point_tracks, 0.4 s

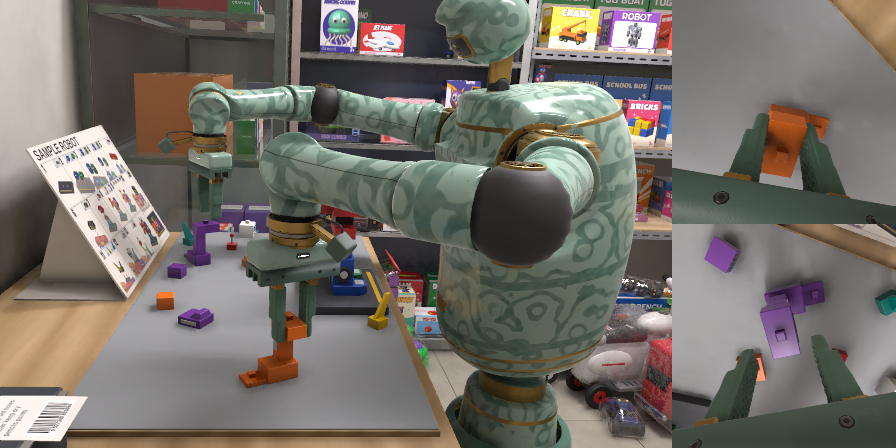R -259 -31 1227, -5 96 26, -57 -24 78, 49. L -57 136 776, -5 97 25, -86 9 -51, 28. Base. Camera 416, 5 -97 -25
0: (208.6, 149.9, 1.196)
1: (216.0, 211.9, 1.200)
2: (202.3, 204.6, 1.254)
10: (293.5, 239.1, 0.746)
11: (274.1, 331.1, 0.764)
12: (306.9, 324.6, 0.788)
base: (0.000, 0.000, 0.000)

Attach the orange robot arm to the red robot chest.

0: (208.6, 150.0, 1.196)
1: (216.0, 211.9, 1.200)
2: (202.3, 204.6, 1.254)
10: (293.6, 234.3, 0.745)
11: (284.0, 324.6, 0.771)
12: (298.2, 322.0, 0.780)
